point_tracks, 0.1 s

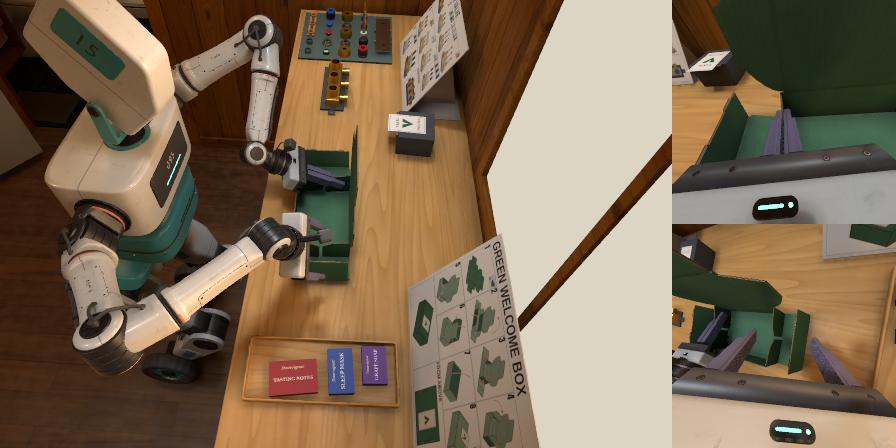R -39 65 1063, 31 15 94, -3 99 -15, 101. L 8 -117 1298, 86 25 45, 7 81 -58, 2. Base. Camera 1029, 2 -58 -81
0: (298.2, 245.8, 0.950)
1: (319.1, 225.4, 1.072)
2: (317.5, 277.2, 1.054)
10: (300.2, 169.1, 1.244)
11: (338.3, 184.7, 1.291)
12: (337.7, 178.8, 1.304)
base: (0.000, 0.000, 0.000)

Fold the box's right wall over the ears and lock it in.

0: (300.5, 262.3, 0.970)
1: (319.8, 230.3, 1.086)
2: (317.8, 289.4, 1.083)
10: (300.1, 170.3, 1.248)
11: (338.0, 185.6, 1.296)
12: (337.5, 180.1, 1.308)
